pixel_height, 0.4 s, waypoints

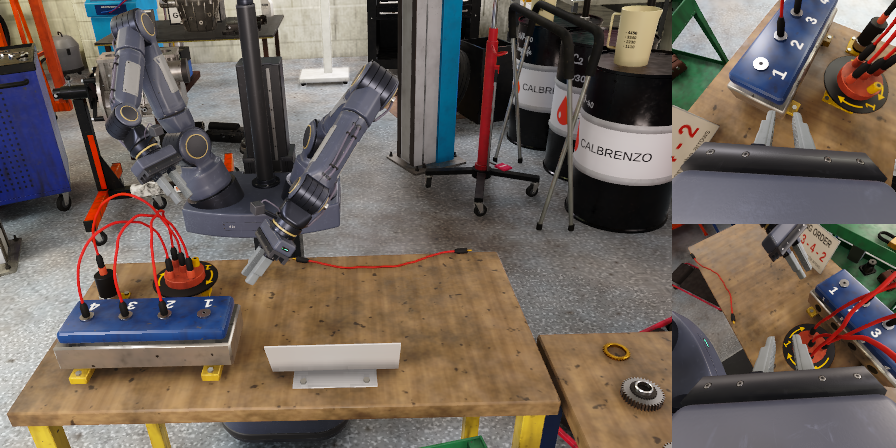R -400 606 1249, 58 74 -34, -51 0 -86, 24. L -225 718 1065, -63 74 -25, -37 0 93, 24. Base. Camera 865, -2 49 87, 100 5 0

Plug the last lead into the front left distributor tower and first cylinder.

R213206215519495538500 L312261128509508457500 B500500500
